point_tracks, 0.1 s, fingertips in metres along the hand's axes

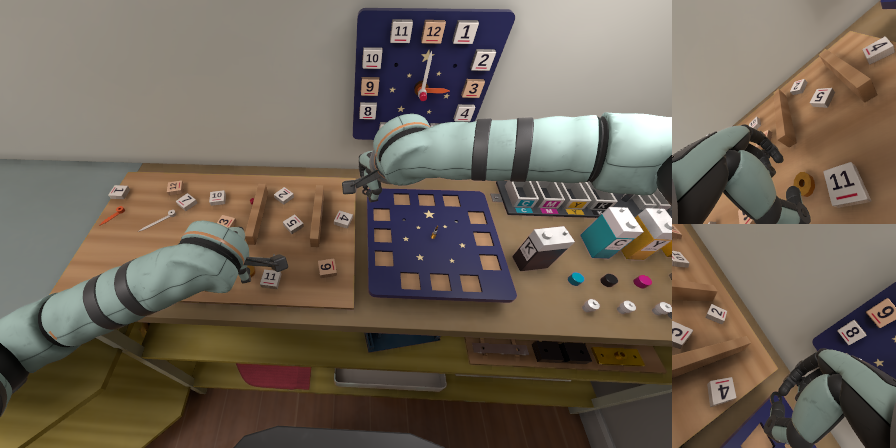R 61 -63 609, 0 60 80, -20 -78 59, 4, tips 14 26 91, 16 48 92, 5 37 55. L -164 71 577, 1 61 79, 29 76 -58, 20, tips 14 -17 90, 14 -62 91, 5 -37 62. Base. Head 3 44. Camera 541, -1 -61 -79
0: (372.7, 139.5, 0.513)
1: (368.6, 194.8, 0.602)
2: (365.3, 185.9, 0.616)
3 thumb: (0.014, 0.026, 0.091)
4 index: (0.016, 0.048, 0.092)
5 middle: (0.005, 0.037, 0.055)
10: (225.4, 221.5, 0.482)
11: (245.8, 271.4, 0.565)
12: (243.0, 253.0, 0.589)
13 thumb: (0.014, -0.017, 0.090)
14 index: (0.014, -0.062, 0.091)
15 middle: (0.005, -0.037, 0.062)
base: (0.000, 0.000, 0.000)
head: (0.049, 0.766)

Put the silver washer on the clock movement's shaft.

0: (404.8, 149.4, 0.496)
1: (396.0, 204.6, 0.585)
2: (391.5, 196.9, 0.597)
3 thumb: (0.015, 0.031, 0.089)
4 index: (0.017, 0.043, 0.090)
5 middle: (0.005, 0.037, 0.054)
10: (225.3, 221.4, 0.481)
11: (245.8, 271.3, 0.565)
12: (242.9, 252.9, 0.588)
13 thumb: (0.014, -0.016, 0.090)
head: (0.050, 0.765)
